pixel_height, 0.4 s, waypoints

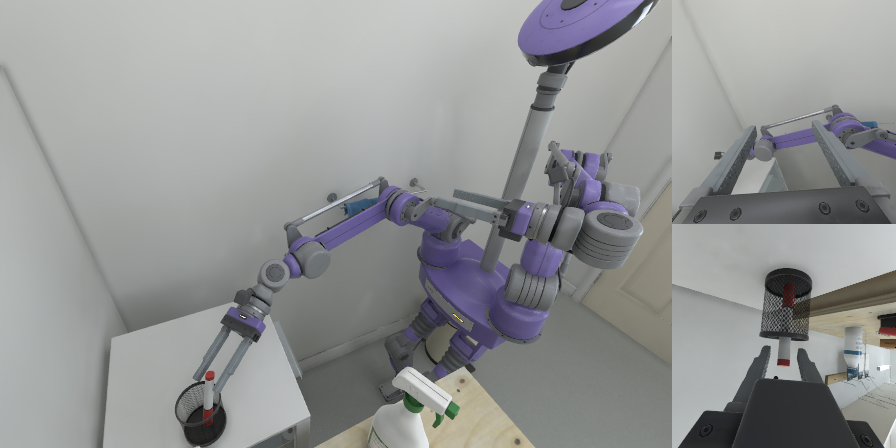R -202 609 332, -40 39 -83, 90 0 -43, 38. L 248 283 532, -77 11 63, 64 16 75, 80. Camera 733, 4 56 83, 100 -7 0

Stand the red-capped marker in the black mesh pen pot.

R226347154 L451197450
